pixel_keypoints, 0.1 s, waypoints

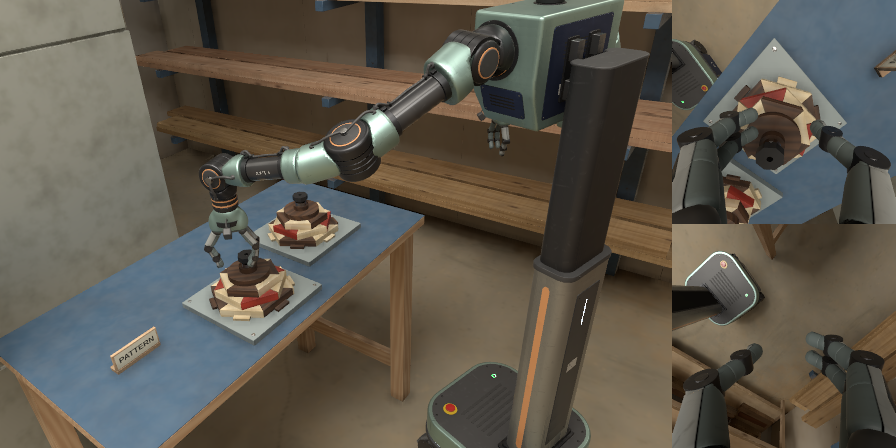R 555 -261 1791, 5 86 50, -12 -49 86, 48, tips 0 -33 146, 12 32 147, -12 32 147. L -246 89 1282, 6 87 49, -99 10 -7, 58, tips 0 38 145, 12 -36 146, -12 -37 146. Base. Camera 883, -6 -86 -50

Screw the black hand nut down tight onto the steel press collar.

R664334500663389503657381498t500501500i500500500m500500500 L383515446373588440409573458i500500500m500500500 B500499500
